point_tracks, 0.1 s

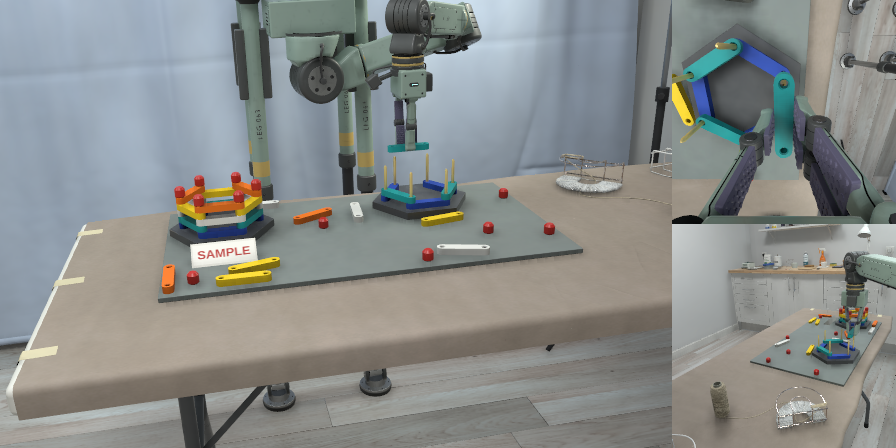R 149 -172 1393, 4 93 35, -18 -34 92, 17. Base. Camera 470, -4 -93 -36
0: (406.9, 80.7, 1.351)
1: (409.7, 141.6, 1.376)
2: (404.7, 137.5, 1.410)
base: (0.000, 0.000, 0.000)

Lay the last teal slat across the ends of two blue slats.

0: (408.9, 81.1, 1.351)
1: (410.8, 141.0, 1.384)
2: (408.0, 138.8, 1.403)
